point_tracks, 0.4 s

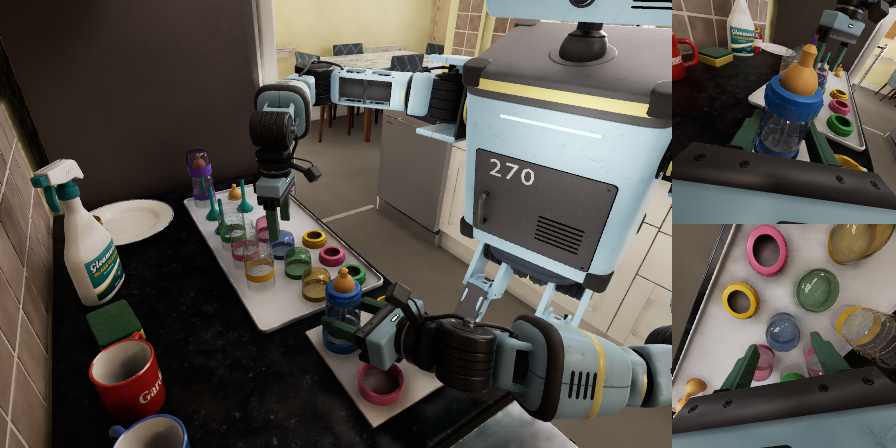R -122 1 842, 0 86 51, -17 50 -85, 71. L 10 144 634, -74 -11 67, 65 -39 65, 55. Base. Camera 516, 1 -86 -52
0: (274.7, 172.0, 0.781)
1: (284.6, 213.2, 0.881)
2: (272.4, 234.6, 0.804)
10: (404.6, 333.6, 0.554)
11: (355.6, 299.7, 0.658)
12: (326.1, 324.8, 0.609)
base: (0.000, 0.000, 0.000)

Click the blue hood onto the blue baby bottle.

0: (276.2, 186.1, 0.798)
1: (285.8, 224.9, 0.898)
2: (273.9, 247.0, 0.820)
10: (404.6, 333.5, 0.554)
11: (354.6, 300.4, 0.656)
12: (327.1, 323.8, 0.611)
